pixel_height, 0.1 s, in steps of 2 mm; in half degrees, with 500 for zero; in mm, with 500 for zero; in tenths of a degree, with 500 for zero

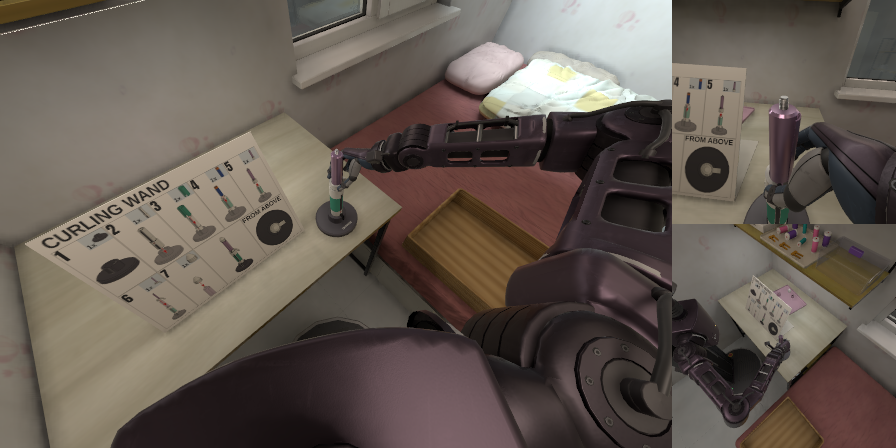R 0 421 363, -54 80 -27, -46 -1 89, 29, tips 13 16 104, 20 58 105, 5 59 106, -9 36 47, -18 35 43. Base. Camera 1358, 0 87 50, 100 0 0

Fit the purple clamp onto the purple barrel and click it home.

R335180469500500500504t500497500i500504500m500503500r500500500l500500500 B500500500
